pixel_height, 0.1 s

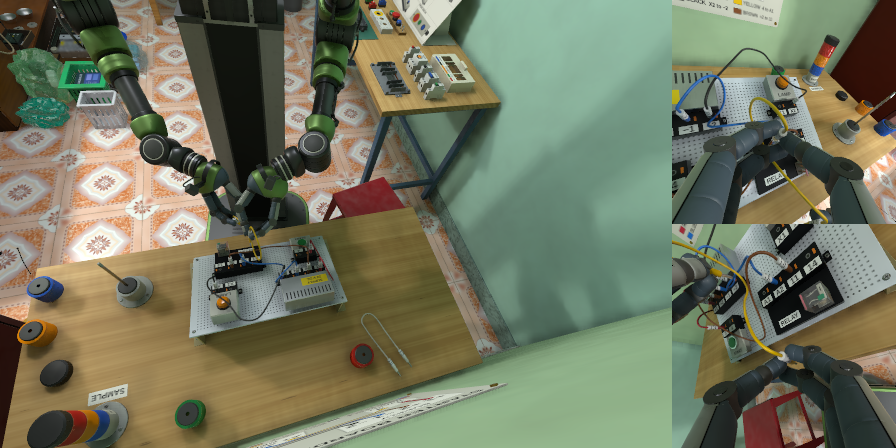R -163 717 424, 55 62 -55, -80 59 -14, 0, tips 0 -6 144, 12 9 147, -12 1 144. L -111 639 344, -30 49 -82, -95 -21 23, 0, tips 0 4 143, 12 -11 147, -12 -2 143. Base. Camera 801, 12 86 51, 99 -13 0

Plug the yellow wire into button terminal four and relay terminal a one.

R233216079502502502500t500513494i500480490m500494496 L250236138499501497501t500486493i500517492m500505497 B500500500
